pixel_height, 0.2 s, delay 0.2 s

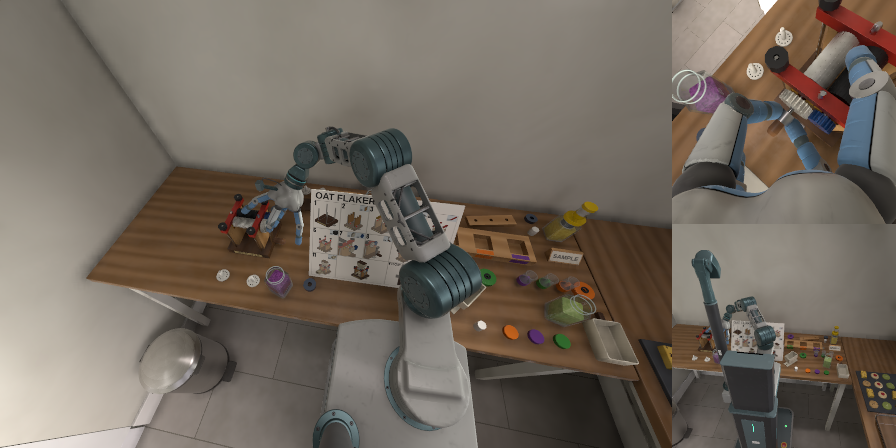R -206 643 442, -49 77 -40, 15 52 84, 12, tips 0 -16 156, 98 0 155, 0 15 156, -98 0 155. Base. Head 10 55. Camera 767, 0 82 57, 100 0 0

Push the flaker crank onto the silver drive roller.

R268224124499499498488t500529480i500500501m500457462r501500500 B500500500
